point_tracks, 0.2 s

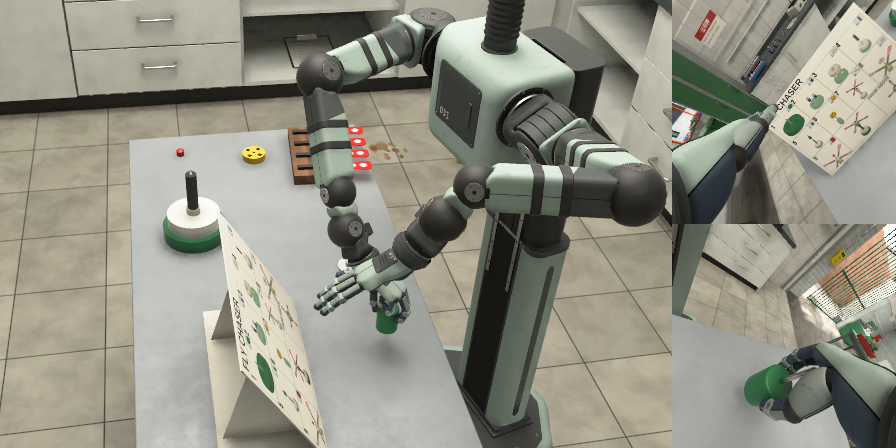R 102 175 1746, -4 79 61, 87 33 -37, 37, tips 12 14 104, 20 64 105, 5 63 105, -8 35 48. L 57 130 1423, -4 79 61, 98 -8 17, 25, tips 47 -87 62, 23 -120 81, 4 -129 85, -15 -122 82. Base. Camera 1292, 4 -79 -61
0: (391.4, 265.2, 1.672)
1: (374.0, 306.1, 1.756)
2: (399.5, 316.6, 1.735)
3: (0.012, 0.014, 0.104)
4: (0.020, 0.064, 0.105)
5: (0.005, 0.063, 0.105)
6: (-0.008, 0.035, 0.048)
10: (375.4, 246.1, 1.349)
11: (383.7, 302.4, 1.427)
12: (356.7, 304.9, 1.419)
13: (0.047, -0.087, 0.062)
14: (0.023, -0.120, 0.081)
15: (0.004, -0.129, 0.085)
16: (-0.015, -0.122, 0.082)
base: (0.000, 0.000, 0.000)

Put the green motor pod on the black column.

0: (372.9, 246.9, 1.675)
1: (359.5, 290.8, 1.754)
2: (379.7, 296.4, 1.743)
3: (0.013, 0.025, 0.102)
4: (0.019, 0.058, 0.104)
5: (0.005, 0.058, 0.104)
6: (-0.008, 0.036, 0.047)
10: (375.4, 246.0, 1.350)
11: (383.6, 302.3, 1.427)
12: (356.7, 304.8, 1.419)
15: (0.004, -0.128, 0.086)
16: (-0.015, -0.121, 0.082)
